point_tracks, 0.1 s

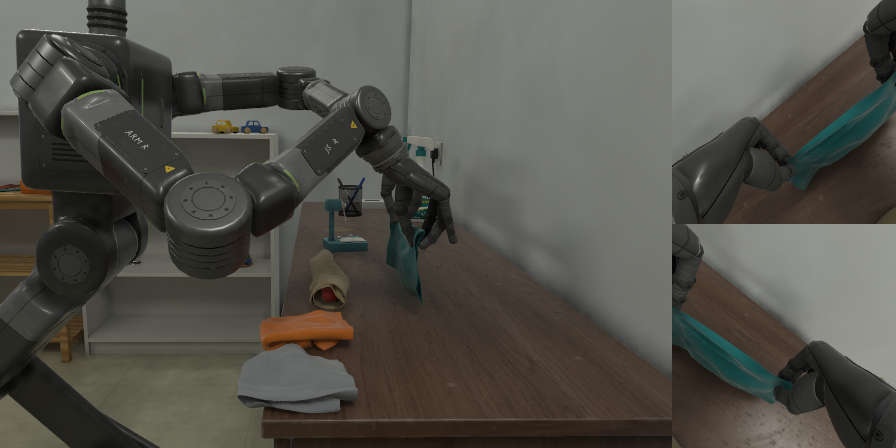R 135 24 874, -2 97 23, 99 -1 10, 0, tips 16 37 123, 20 51 125, 5 49 124, -12 47 121, -28 88 110. L 130 -13 1069, -2 99 13, -100 -3 7, 0, tips 15 -33 125, 17 -48 125, 5 -47 126, -12 -47 122, -28 -49 110. Base. Camera 1108, 1 -98 -18
0: (422.8, 163.7, 0.846)
1: (412.5, 238.0, 0.873)
2: (424.6, 237.9, 0.875)
3: (0.016, 0.037, 0.123)
4: (0.020, 0.051, 0.125)
5: (0.005, 0.049, 0.124)
6: (-0.012, 0.047, 0.121)
7: (-0.028, 0.088, 0.110)
10: (403.4, 155.2, 1.053)
11: (396.1, 216.4, 1.070)
12: (406.3, 216.7, 1.068)
13: (0.015, -0.033, 0.125)
14: (0.017, -0.048, 0.125)
15: (0.005, -0.047, 0.126)
16: (-0.012, -0.047, 0.122)
17: (-0.028, -0.049, 0.110)
base: (0.000, 0.000, 0.000)

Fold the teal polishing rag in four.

0: (418.0, 165.7, 0.846)
1: (407.7, 240.0, 0.873)
2: (419.9, 239.9, 0.875)
3: (0.017, 0.055, 0.117)
4: (0.020, 0.039, 0.121)
5: (0.004, 0.046, 0.123)
7: (-0.028, 0.089, 0.109)
10: (399.6, 156.2, 1.052)
11: (392.2, 217.5, 1.069)
12: (402.4, 217.8, 1.068)
13: (0.017, -0.054, 0.117)
14: (0.019, -0.036, 0.120)
15: (0.004, -0.042, 0.122)
17: (-0.028, -0.050, 0.110)
